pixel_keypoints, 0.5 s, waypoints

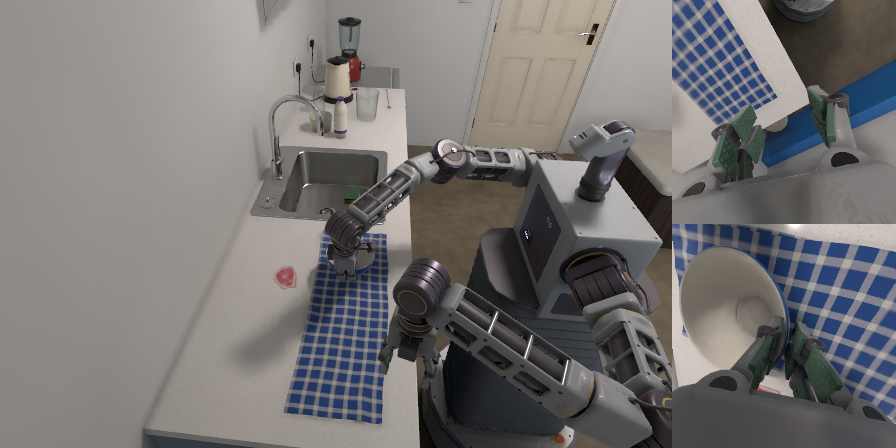R 33 141 1182, 5 55 83, -14 83 -54, 15. L 140 280 796, 1 77 63, 93 23 -29, 68. Camera 1844, 0 -77 -64

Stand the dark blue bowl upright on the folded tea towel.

R509543503510568500509577506 L576655500
